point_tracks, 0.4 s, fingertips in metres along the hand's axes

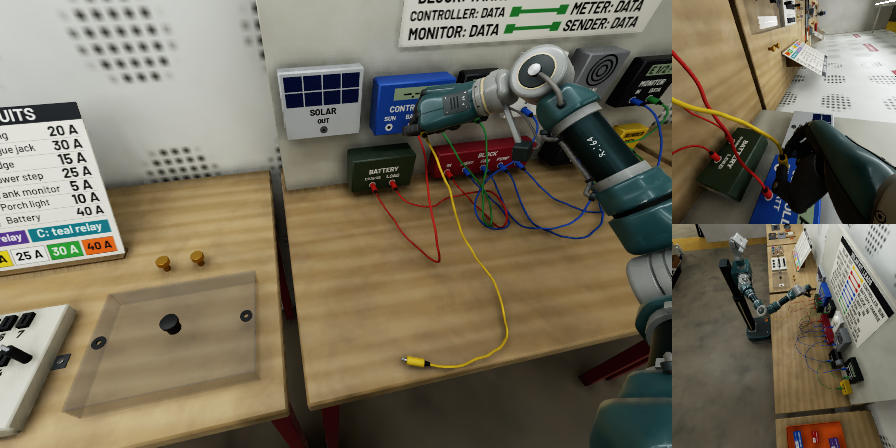R 175 -192 604, -12 -3 99, -98 13 -12, 3, tips 19 34 106, 19 58 108, 6 46 62, -11 43 55, -22 42 50. Base. Head -12 45. Camera 517, 0 -71 -71
0: (448.2, 110.5, 0.485)
1: (424.1, 130.2, 0.605)
2: (413.5, 131.2, 0.602)
3 thumb: (0.019, 0.034, 0.106)
4 index: (0.019, 0.058, 0.108)
5 middle: (0.006, 0.046, 0.062)
6 ring: (-0.011, 0.043, 0.055)
7 little: (-0.022, 0.042, 0.050)
base: (0.000, 0.000, 0.000)
head: (-0.210, 0.784)

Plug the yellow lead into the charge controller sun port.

0: (417.3, 102.2, 0.520)
1: (398.8, 122.5, 0.640)
2: (390.2, 123.4, 0.637)
3 thumb: (0.020, 0.046, 0.099)
4 index: (0.021, 0.046, 0.101)
7 little: (-0.022, 0.042, 0.051)
